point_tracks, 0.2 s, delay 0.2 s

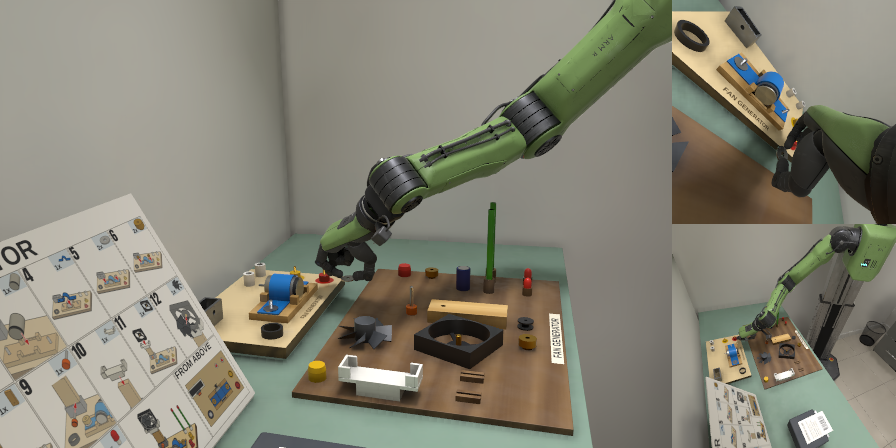R 23 95 1082, 16 80 58, -91 -10 40, 9, tips 18 30 106, 18 63 108, 6 44 67, -10 41 60. Base. Camera 428, -3 -96 -27
0: (337.4, 222.4, 1.012)
1: (356.1, 279.1, 1.076)
2: (340.8, 276.8, 1.087)
3: (0.018, 0.030, 0.106)
4: (0.018, 0.063, 0.108)
5: (0.006, 0.044, 0.067)
6: (-0.010, 0.041, 0.060)
base: (0.000, 0.000, 0.000)

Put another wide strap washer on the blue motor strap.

0: (289.9, 213.6, 1.028)
1: (308.7, 271.6, 1.089)
2: (298.5, 270.2, 1.097)
3: (0.017, 0.033, 0.105)
4: (0.019, 0.058, 0.106)
5: (0.006, 0.044, 0.065)
6: (-0.010, 0.042, 0.058)
